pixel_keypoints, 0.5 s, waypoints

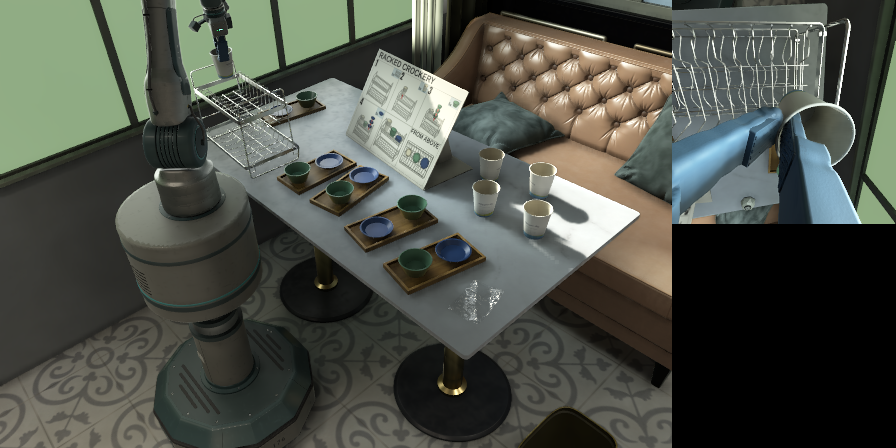R -355 -523 1802, 3 69 72, -33 -67 66, 4. Base. Camera 1717, -7 -78 -62

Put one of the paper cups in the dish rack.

R380200501388258499385250503 B500500500
